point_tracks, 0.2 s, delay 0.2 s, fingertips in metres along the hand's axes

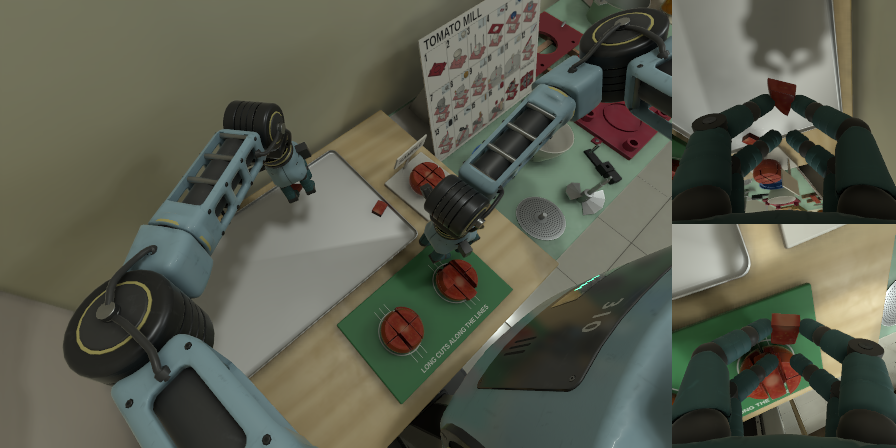R 226 40 685, 25 30 92, 87 -49 -8, 21, tips 19 -17 131, 19 20 131, -19 13 130, -19 -13 130. L -72 -85 693, 20 25 95, -32 -90 31, 13, tips 18 13 131, 19 -16 132, -19 -10 130, -19 10 130. Base. Camera 1554, 2 -43 -90
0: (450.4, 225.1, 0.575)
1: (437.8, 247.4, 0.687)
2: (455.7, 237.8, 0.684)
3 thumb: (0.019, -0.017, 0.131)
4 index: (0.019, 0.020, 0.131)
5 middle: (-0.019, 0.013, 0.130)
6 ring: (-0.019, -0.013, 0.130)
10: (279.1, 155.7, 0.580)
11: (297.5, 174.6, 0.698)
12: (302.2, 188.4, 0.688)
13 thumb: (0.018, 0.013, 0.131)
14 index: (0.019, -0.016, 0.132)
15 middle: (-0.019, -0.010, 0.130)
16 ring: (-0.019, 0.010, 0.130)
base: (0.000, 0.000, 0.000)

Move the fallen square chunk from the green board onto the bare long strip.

0: (460.1, 230.3, 0.573)
1: (448.2, 246.2, 0.687)
2: (451.2, 233.9, 0.690)
3 thumb: (0.019, -0.014, 0.130)
4 index: (0.019, 0.015, 0.129)
5 middle: (-0.019, 0.014, 0.130)
6 ring: (-0.019, -0.014, 0.130)
10: (287.6, 162.6, 0.572)
11: (304.1, 185.8, 0.689)
12: (304.7, 194.8, 0.682)
13 thumb: (0.018, 0.009, 0.130)
14 index: (0.019, -0.009, 0.130)
